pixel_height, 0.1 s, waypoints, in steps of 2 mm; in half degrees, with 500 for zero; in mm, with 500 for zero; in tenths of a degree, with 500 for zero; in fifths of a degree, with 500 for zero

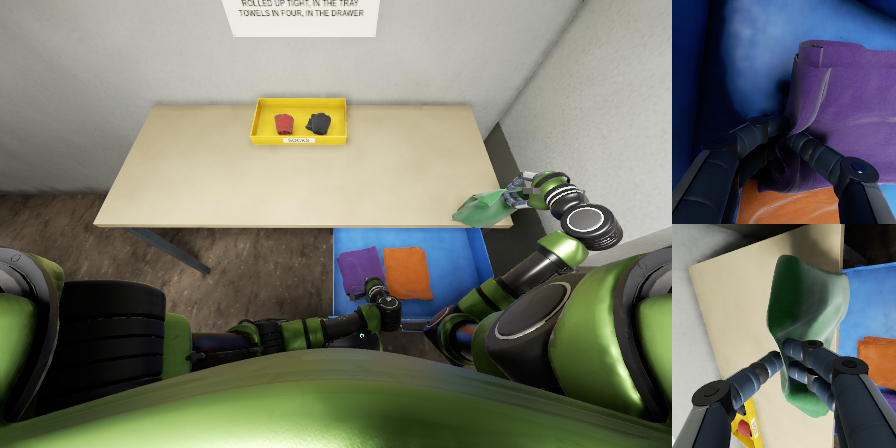R 493 568 392, 0 82 57, 0 57 -82, 0, tips 0 -8 146, 12 7 148, -12 9 147. L 123 928 181, -2 99 12, -22 -12 97, 0, tips 0 9 145, 12 -4 146, -12 -4 146. Base. Head 0 63. Camera 1644, 0 89 45, 100 0 0

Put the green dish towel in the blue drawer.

R511190538500499500500t500525486i500480490m500480490 L368292358501501501514t500515500i500482500m500482500 B500500500 E500500
